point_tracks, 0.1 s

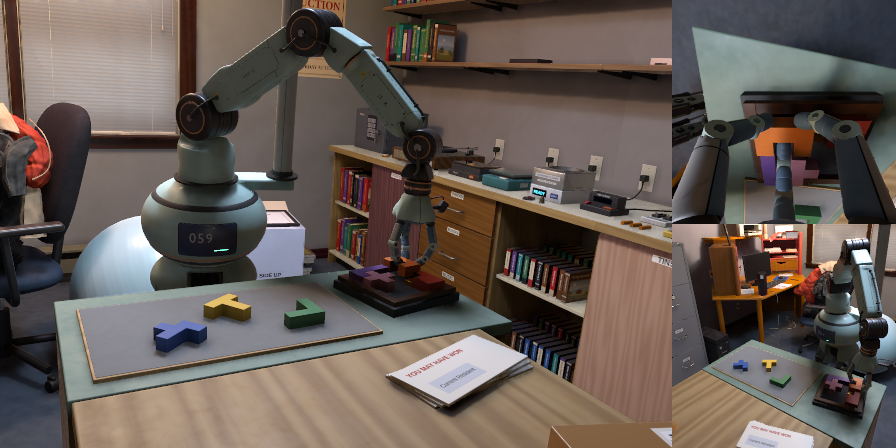R 160 78 1299, -9 97 23, 14 25 -96, 29, tips 0 -22 146, 19 11 145, -21 12 146. Base. Camera 438, 6 -97 -24
0: (414.1, 205.5, 1.271)
1: (404.5, 255.0, 1.322)
2: (410.2, 261.7, 1.275)
3: (0.000, -0.022, 0.146)
4: (0.019, 0.011, 0.145)
5: (-0.021, 0.012, 0.146)
base: (0.000, 0.000, 0.000)

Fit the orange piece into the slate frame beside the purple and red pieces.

0: (413.9, 207.8, 1.272)
1: (405.2, 258.1, 1.316)
2: (409.1, 262.8, 1.284)
3: (0.000, -0.019, 0.144)
4: (0.014, 0.011, 0.144)
5: (-0.012, 0.007, 0.142)
